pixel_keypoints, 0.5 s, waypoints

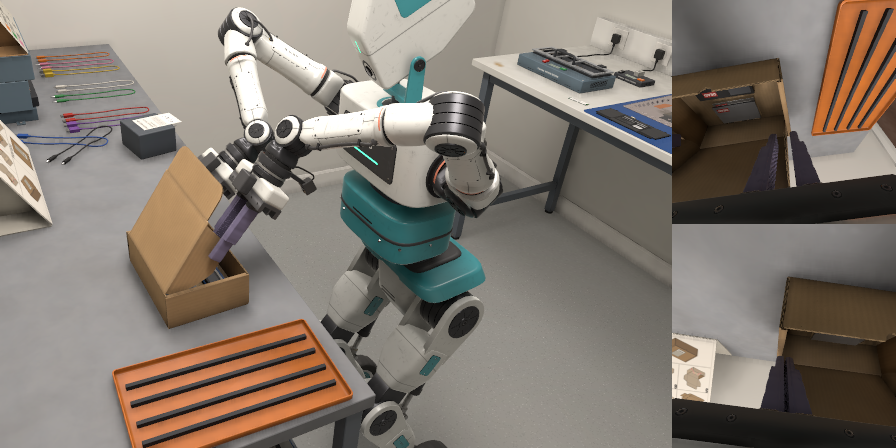R -356 -17 1334, -75 66 -10, 52 49 -70, 2. L -225 48 1165, -59 80 13, 51 49 -70, 20. Base. Camera 1708, 8 -84 -54

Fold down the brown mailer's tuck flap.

R376432500330482502334491498 L435427472402516475395500478 B500500500
